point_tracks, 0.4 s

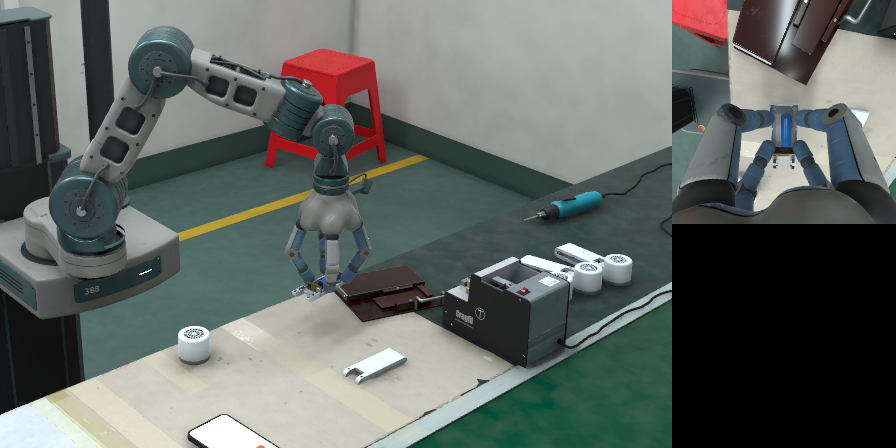R -14 85 1872, -3 90 43, 10 43 -90, 43, tips 0 -31 157, 32 0 158, 0 31 158, -31 0 158. Camera 964, 3 -91 -42
0: (328.9, 209.2, 1.821)
1: (325.0, 264.4, 1.901)
2: (328.6, 281.7, 1.844)
3: (0.000, -0.031, 0.157)
4: (0.032, 0.000, 0.158)
5: (0.000, 0.031, 0.158)
6: (-0.031, 0.000, 0.158)

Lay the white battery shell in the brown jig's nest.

0: (387.8, 198.8, 1.871)
1: (386.4, 255.0, 1.944)
2: (381.3, 267.2, 1.902)
3: (0.000, -0.017, 0.153)
4: (0.012, 0.000, 0.149)
5: (0.000, 0.011, 0.149)
6: (-0.011, 0.000, 0.149)
